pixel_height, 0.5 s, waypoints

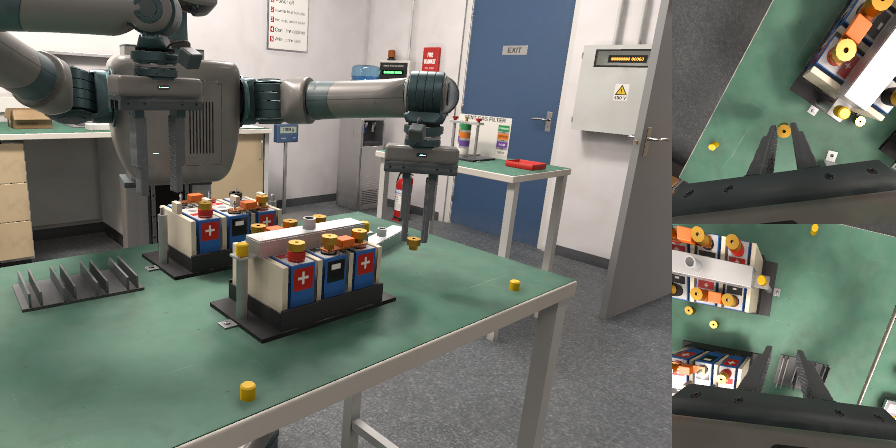R -270 175 826, 0 100 0, -73 0 -68, 44. L 161 270 953, 0 100 -1, -99 1 14, 25. Base. Camera 378, 1 26 97, 100 -5 0

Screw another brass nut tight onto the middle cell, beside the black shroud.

R159185203 L320187173501457501484 B500500500
